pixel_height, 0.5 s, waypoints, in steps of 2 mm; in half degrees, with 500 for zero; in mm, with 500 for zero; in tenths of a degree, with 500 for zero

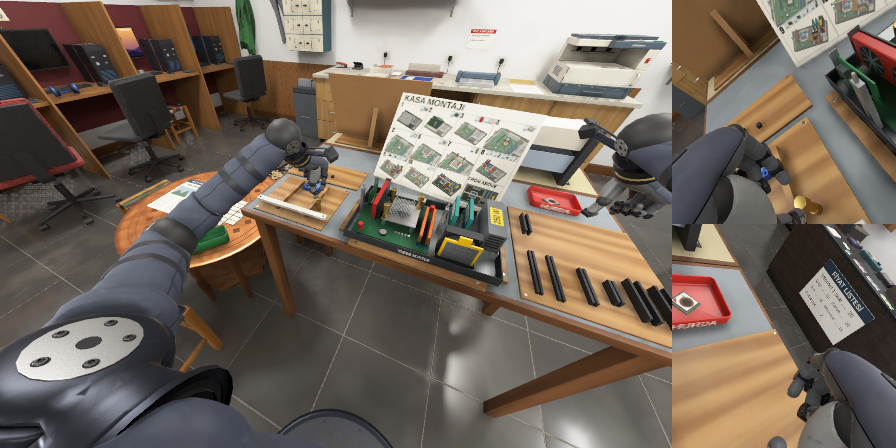R 613 339 394, 0 100 0, 99 0 14, 25, tips 17 19 106, 16 75 108, 6 44 74, -10 40 66, -21 39 60. L -50 379 557, 1 100 1, -42 1 -91, 14, tips 15 -26 125, 15 -67 126, 7 -44 74, -10 -40 66, -21 -39 59. Base. Camera 1261, 0 68 73, 100 0 0

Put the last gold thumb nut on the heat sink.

R599215461500500500501t500500500i500501500m500500500r500500499l500500500 L318198426499500501500t500500500i500500500m500500499r500500500l500500500 B500500500
